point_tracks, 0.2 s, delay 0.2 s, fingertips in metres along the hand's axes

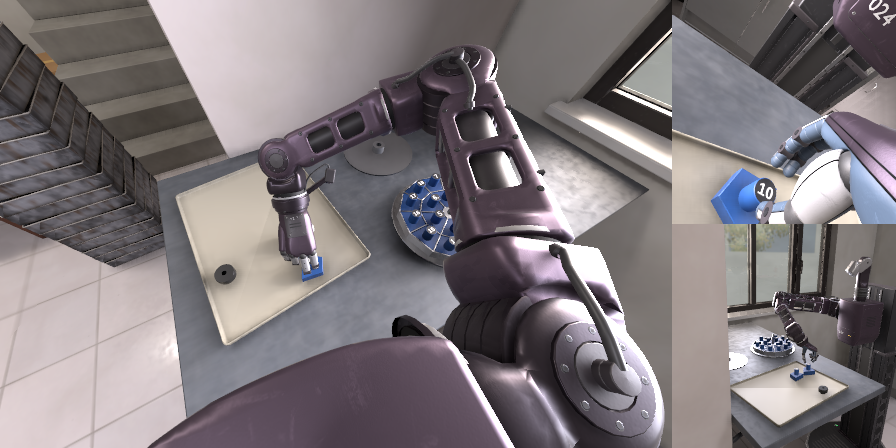R -56 66 465, 0 54 84, 19 83 -53, 30, tips 12 18 105, 20 61 105, 5 61 105, -8 34 56, -18 33 50. Base. Head -20 57. Camera 507, 0 -54 -84
0: (300.5, 223.7, 0.364)
1: (306.7, 244.1, 0.479)
2: (309.9, 265.8, 0.452)
3 thumb: (0.012, 0.018, 0.105)
4 index: (0.020, 0.061, 0.105)
5 middle: (0.005, 0.061, 0.105)
6 ring: (-0.008, 0.034, 0.056)
7 little: (-0.018, 0.033, 0.050)
base: (0.000, 0.000, 0.000)
head: (-0.350, 1.002)

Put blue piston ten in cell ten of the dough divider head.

0: (302.1, 232.2, 0.387)
1: (308.1, 252.0, 0.499)
2: (310.5, 268.2, 0.478)
3 thumb: (0.012, 0.024, 0.105)
4 index: (0.020, 0.055, 0.105)
5 middle: (0.005, 0.056, 0.105)
